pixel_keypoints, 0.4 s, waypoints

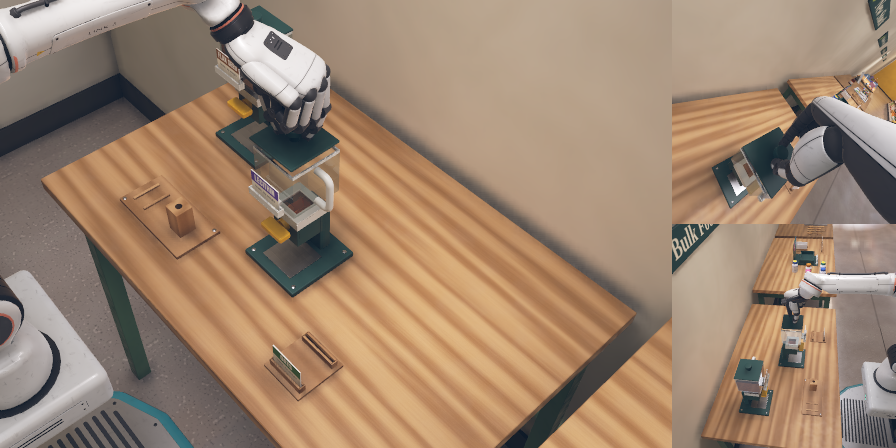R -65 -153 1259, -1 66 75, 95 24 -19, 12, tips 21 43 176, 22 88 178, 9 64 89, -14 60 80, -31 59 73. Base. Camera 1169, 1 -66 -75

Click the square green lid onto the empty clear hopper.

R457270505454358505466362506t501515495i502485496m500500500r499500500l501500500
